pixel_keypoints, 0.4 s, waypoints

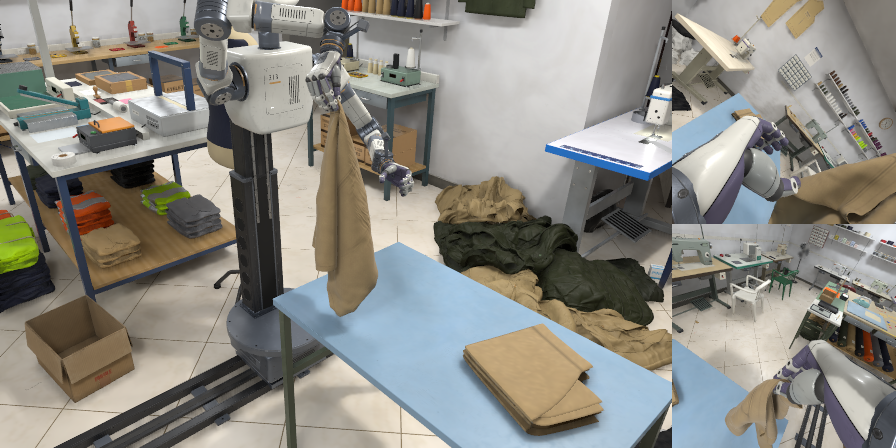R -4 -305 1383, 26 94 24, -64 35 -68, 0, tips 16 40 126, 23 53 127, 4 48 125, -13 47 122, -28 49 110. L 178 -134 1704, -41 42 -81, -91 -19 37, 50, tips 15 -14 124, 21 -80 126, 4 -79 125, -12 -80 122, -28 -81 109. Base. Camera 1725, 0 -89 -46

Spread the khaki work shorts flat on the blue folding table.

R483283513498349515494352514t504540479i496476489m501491495r500501500 L568430528548447527571451529t500501500i500500500m500500500r500500500l500500500 B500500500
